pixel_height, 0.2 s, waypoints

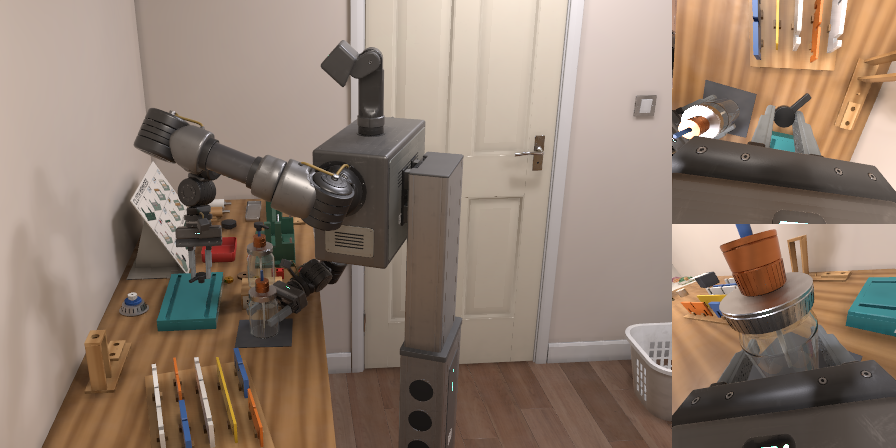R -212 960 1773, -68 24 -69, -71 0 70, 79. L -349 798 1695, 2 96 -27, -100 -1 -10, 26. Base. Camera 1016, 0 37 93, 100 1 0

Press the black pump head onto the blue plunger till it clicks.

R261315057500500500492 L221263236500477499488 B500500500
